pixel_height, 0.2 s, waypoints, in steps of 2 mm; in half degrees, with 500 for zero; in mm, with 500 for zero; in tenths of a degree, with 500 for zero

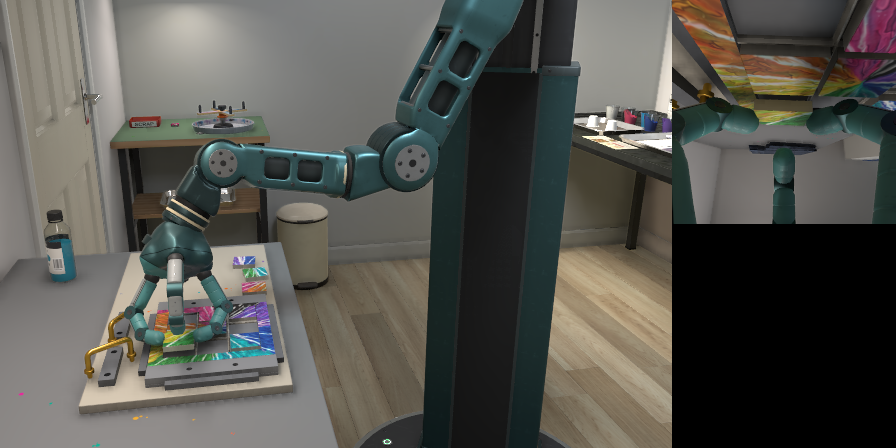R -200 397 726, 11 74 -66, 93 -31 -20, 37, tips 0 -31 137, 25 14 137, -18 10 134. Base. Camera 1150, 0 32 95, 100 1 0

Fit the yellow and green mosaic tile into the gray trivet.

R178343374499500500485t500504498i496494497m500500500 B500500500
